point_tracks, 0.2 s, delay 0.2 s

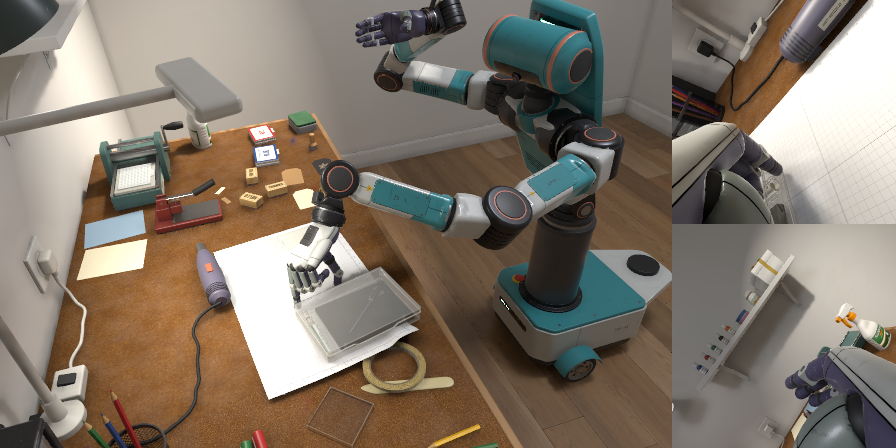R 106 -459 1210, -46 50 -74, -88 -14 45, 93, tips 15 -10 122, 21 103 119, 4 105 123, -13 105 119, -28 101 98. L -36 131 997, 26 90 35, 80 -41 44, 50, tips 15 0 122, 15 -94 121, 6 -36 87, -8 -32 78, -18 -33 70. Camera 710, -8 -81 -59
0: (399.1, 16.2, 1.299)
1: (403.2, 26.0, 1.185)
2: (358.6, 27.2, 1.236)
3: (0.015, -0.010, 0.122)
4: (0.021, 0.103, 0.119)
5: (0.004, 0.105, 0.123)
6: (-0.013, 0.105, 0.119)
7: (-0.028, 0.101, 0.098)
10: (298.3, 235.7, 0.954)
11: (330.6, 282.8, 1.012)
12: (301.2, 299.7, 0.981)
13: (0.015, 0.000, 0.122)
14: (0.015, -0.094, 0.121)
15: (0.006, -0.036, 0.087)
16: (-0.008, -0.032, 0.078)
17: (-0.018, -0.033, 0.070)

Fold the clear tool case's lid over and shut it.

0: (399.1, 16.1, 1.299)
1: (403.2, 26.0, 1.185)
2: (358.6, 27.2, 1.236)
10: (292.2, 220.8, 0.943)
11: (326.1, 268.6, 1.003)
12: (294.1, 286.8, 0.968)
13: (0.014, 0.005, 0.122)
14: (0.015, -0.099, 0.120)
16: (-0.009, -0.032, 0.078)
17: (-0.018, -0.033, 0.071)
